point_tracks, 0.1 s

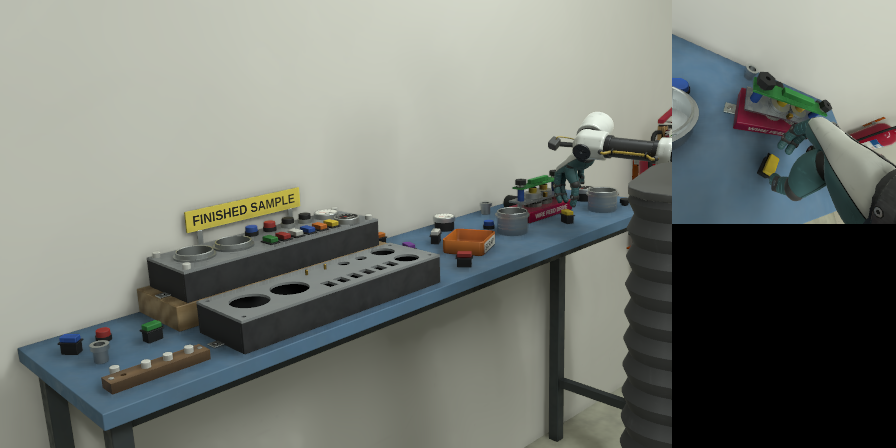R 611 -64 2044, 6 97 24, -22 -23 95, 37, tips 15 21 124, 24 73 125, 6 74 125, -10 41 66, -21 39 59. Base. Camera 535, -6 -97 -24
0: (567.3, 153.8, 2.015)
1: (572.4, 201.0, 2.017)
2: (561.4, 196.8, 2.071)
3: (0.015, 0.021, 0.124)
4: (0.024, 0.073, 0.125)
5: (0.006, 0.074, 0.125)
6: (-0.010, 0.041, 0.066)
7: (-0.021, 0.039, 0.059)
base: (0.000, 0.000, 0.000)

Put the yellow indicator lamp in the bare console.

0: (567.2, 153.9, 2.015)
1: (572.4, 201.1, 2.016)
2: (561.3, 196.8, 2.072)
3: (0.015, 0.019, 0.124)
4: (0.024, 0.074, 0.125)
6: (-0.010, 0.040, 0.067)
